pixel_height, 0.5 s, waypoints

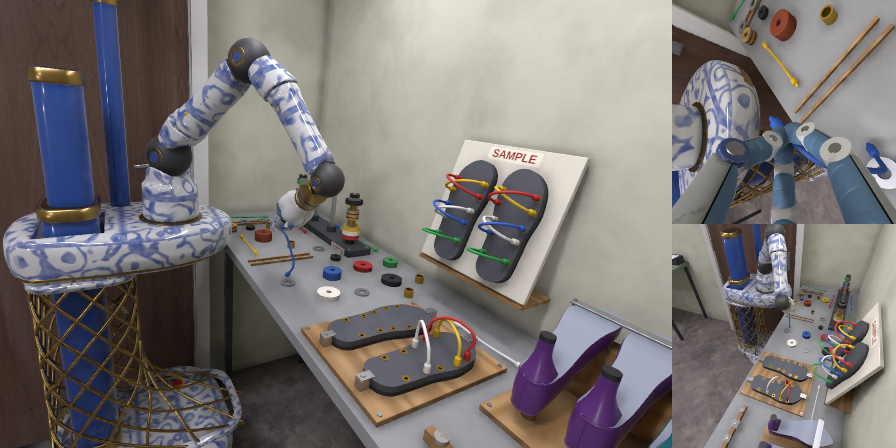R -125 305 946, -48 62 62, 39 78 -49, 0, tips 0 -2 147, 7 4 149, -7 4 149. Base. Camera 451, 3 29 96, 100 -9 0

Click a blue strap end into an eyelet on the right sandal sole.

R279204198500501501564t500536469i455474447m544474449 B500501500
